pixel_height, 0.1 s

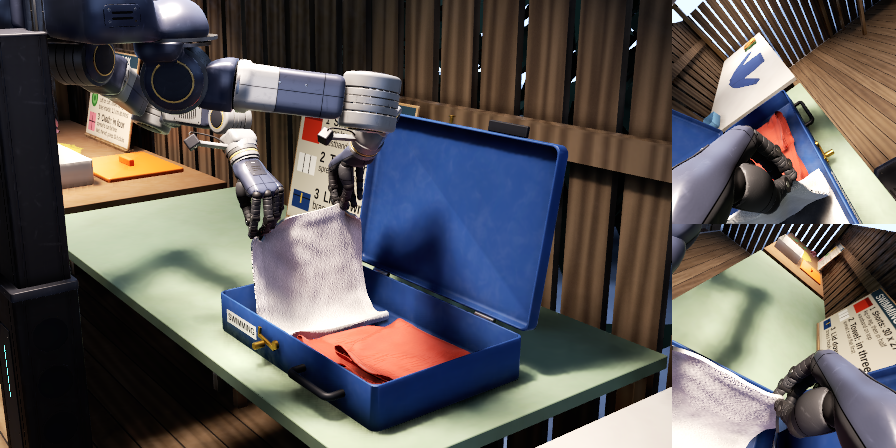R 10 465 1733, -2 100 2, -46 -3 89, 0, tips 16 47 121, 22 59 126, 4 51 122, -13 51 122, -28 52 109. L -165 483 1610, -3 100 -5, -60 3 80, 0, tips 15 -47 121, 23 -51 125, 4 -52 124, -12 -48 122, -28 -50 109. Base. Camera 716, 0 28 96, 100 1 0

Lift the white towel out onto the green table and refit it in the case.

R338209237499500499500t502518491i498482493m500499500r500500500l500500500 L249236219501500500500t504483491i497511494m500505497r500500500l500500500 B500500500
